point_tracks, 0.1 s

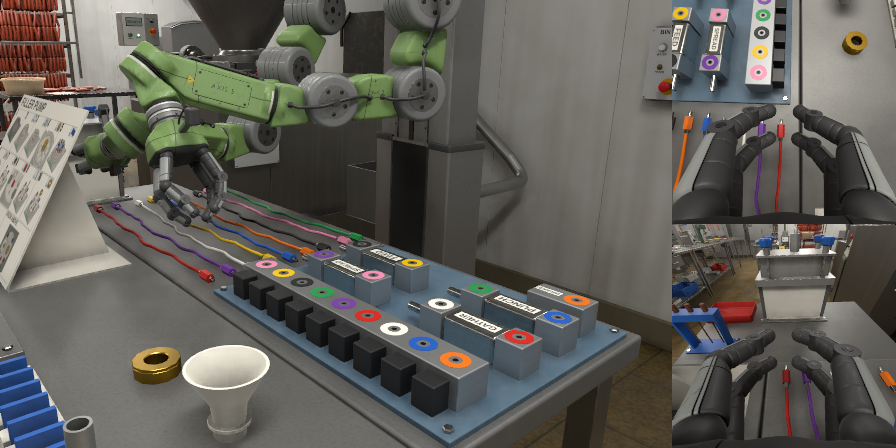R -527 -138 1271, -59 12 80, 78 -18 60, 18, tips 18 -17 146, 18 17 147, -18 17 146, -18 -17 146. L -211 -19 899, 36 91 -19, -77 18 -61, 18, tips 18 17 147, 18 -17 147, -18 -17 147, -18 17 146. Base. Camera 355, 0 -96 -29
0: (109.6, 148.0, 1.175)
1: (85.2, 161.1, 1.260)
2: (102.9, 159.1, 1.282)
3: (0.018, -0.017, 0.146)
4: (0.018, 0.017, 0.147)
5: (-0.018, 0.017, 0.146)
6: (-0.018, -0.017, 0.146)
10: (174.4, 141.8, 0.921)
11: (187.4, 212.6, 0.887)
12: (209.7, 208.5, 0.910)
13: (0.018, 0.017, 0.147)
14: (0.018, -0.017, 0.147)
15: (-0.018, -0.017, 0.147)
16: (-0.018, 0.017, 0.146)
base: (0.000, 0.000, 0.000)

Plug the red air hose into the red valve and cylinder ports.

0: (110.2, 151.8, 1.178)
1: (85.8, 164.6, 1.263)
2: (103.6, 162.6, 1.286)
4: (0.018, 0.017, 0.146)
10: (174.6, 142.3, 0.923)
11: (187.4, 213.0, 0.888)
12: (210.0, 208.8, 0.912)
16: (-0.018, 0.017, 0.147)
